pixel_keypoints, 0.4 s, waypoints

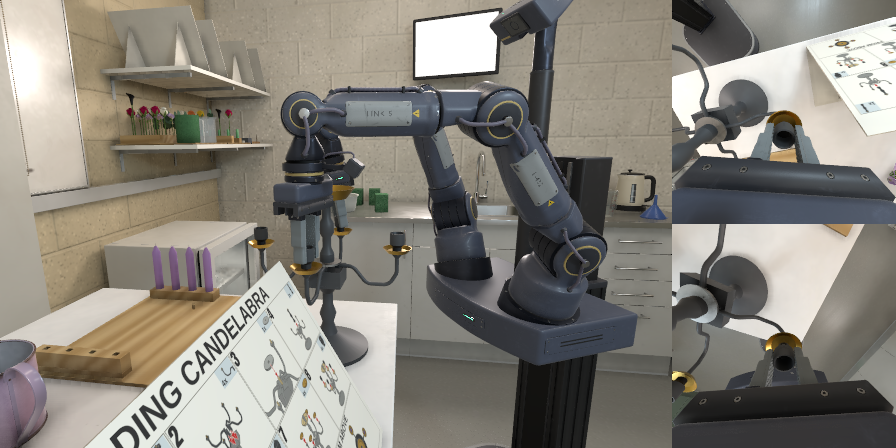R 11 -8 933, 18 95 24, -28 -19 94, 28. L -50 49 660, 1 98 20, -47 19 -86, 28. Base. Camera 1330, -1 -98 -20

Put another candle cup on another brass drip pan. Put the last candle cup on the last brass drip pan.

R495419499508497493500490506 L468437501467546520473541483 B500501500
